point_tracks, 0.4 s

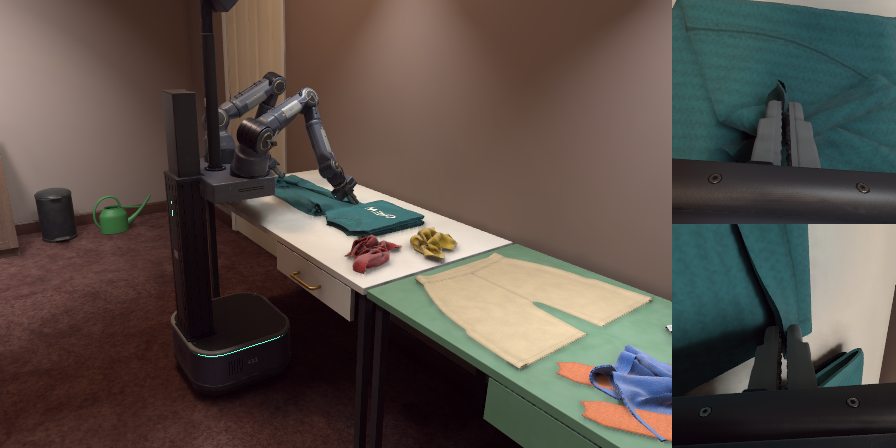R 86 -100 2326, 53 60 61, 63 -75 19, 4. L -284 -252 2662, 53 59 61, 56 29 -78, 4. Base. Camera 1491, 2 -94 -33
0: (340.2, 183.6, 2.253)
1: (352.4, 202.8, 2.324)
2: (355.8, 198.8, 2.328)
10: (265.4, 158.4, 2.590)
11: (280.8, 174.5, 2.653)
12: (278.6, 173.5, 2.672)
base: (0.000, 0.000, 0.000)

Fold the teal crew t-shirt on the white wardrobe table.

0: (336.7, 185.9, 2.247)
1: (350.3, 203.8, 2.318)
2: (353.3, 199.8, 2.322)
10: (260.6, 159.0, 2.580)
11: (276.4, 175.1, 2.642)
12: (274.0, 174.0, 2.662)
